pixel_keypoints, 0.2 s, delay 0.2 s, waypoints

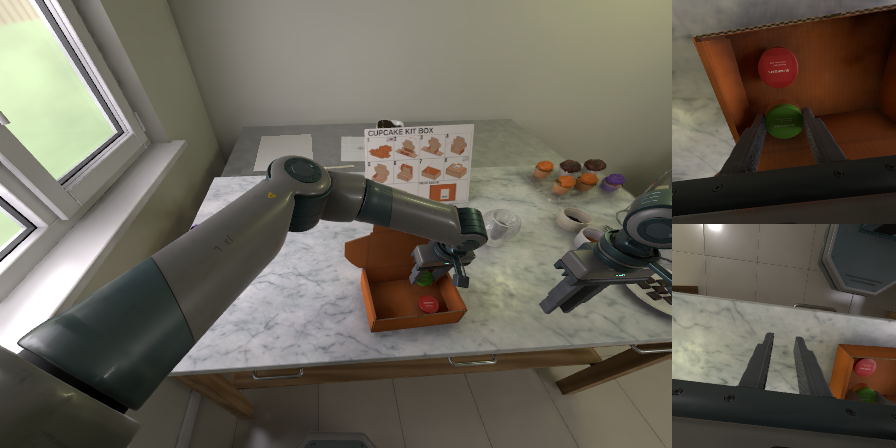R 476 176 548, 1 71 70, -100 3 -2, 30. L 249 153 721, -3 55 83, -99 9 -9, 52. Base. Camera 1575, 0 -71 -70

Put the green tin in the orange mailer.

R758573498729620500707621499 L598560532574588529594584527 B500500500
